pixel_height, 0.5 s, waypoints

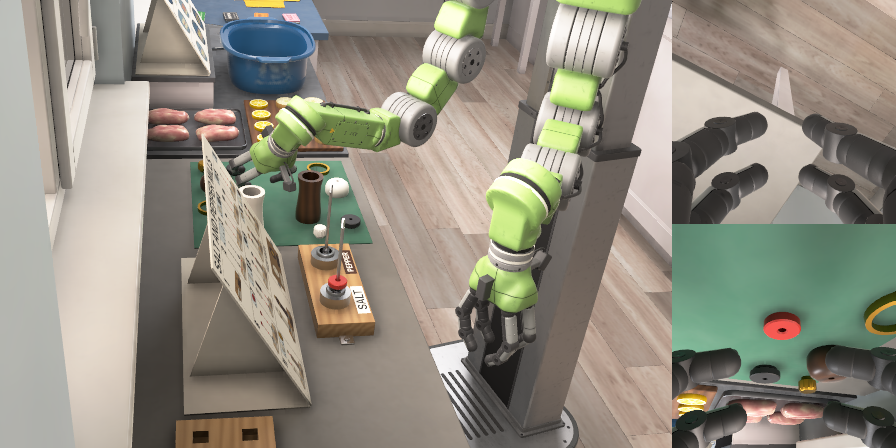R -106 818 1536, -35 77 53, -83 0 -55, 45, tips 18 -31 131, 18 31 131, -18 31 131, -18 -31 130. L 283 743 925, 1 100 0, 60 0 -80, 21, tips 18 18 147, 18 -18 147, -18 -18 146, -18 18 147. Base. Camera 887, 4 51 86, 100 -8 0

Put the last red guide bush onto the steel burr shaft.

R244188012503506502501t500500500i500500500m500500500r500499500 L489344144500500500501t500500500i500500499m500501500r500500500 B500500500
